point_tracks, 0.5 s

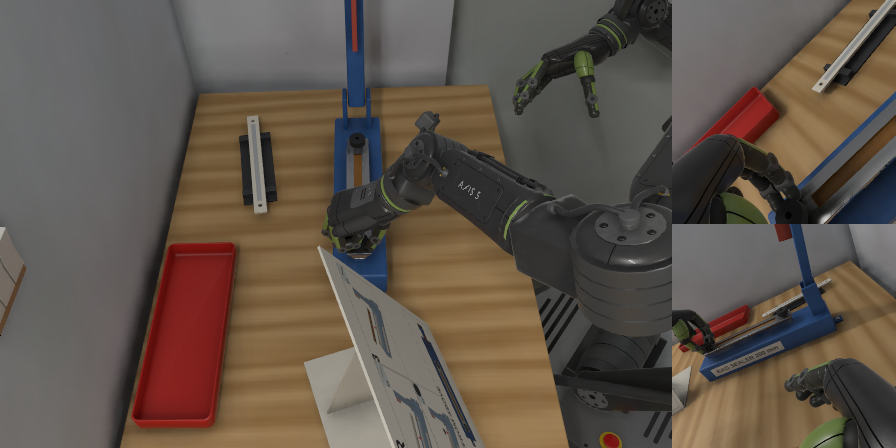R 364 -193 1045, -22 96 -16, -93 -16 32, 96, tips 15 -12 123, 21 106 124, 4 106 125, -13 107 122, -28 104 102. L 34 24 945, 6 62 78, 98 11 -16, 20, tips 14 -29 124, 24 -64 126, 7 -63 125, -10 -40 65, -21 -39 59. Base. Camera 839, -5 -63 -78
0: (566.9, 39.6, 1.063)
1: (592.6, 109.8, 1.026)
2: (519.3, 102.8, 1.063)
3: (0.015, -0.012, 0.123)
4: (0.021, 0.106, 0.124)
5: (0.004, 0.106, 0.125)
6: (-0.013, 0.107, 0.122)
7: (-0.028, 0.104, 0.102)
10: (354.9, 185.6, 0.851)
11: (371.0, 240.7, 0.941)
12: (344.8, 237.8, 0.948)
13: (0.014, -0.029, 0.124)
14: (0.024, -0.064, 0.126)
15: (0.007, -0.063, 0.125)
16: (-0.010, -0.040, 0.065)
17: (-0.021, -0.039, 0.059)
base: (0.000, 0.000, 0.000)

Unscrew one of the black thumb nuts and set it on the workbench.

0: (566.8, 39.5, 1.064)
1: (592.4, 109.7, 1.027)
2: (519.1, 102.6, 1.064)
10: (354.7, 184.9, 0.851)
11: (361.7, 234.2, 0.950)
12: (351.1, 243.3, 0.940)
13: (0.019, -0.058, 0.112)
14: (0.021, -0.048, 0.120)
15: (0.006, -0.051, 0.120)
16: (-0.010, -0.040, 0.060)
17: (-0.020, -0.039, 0.054)
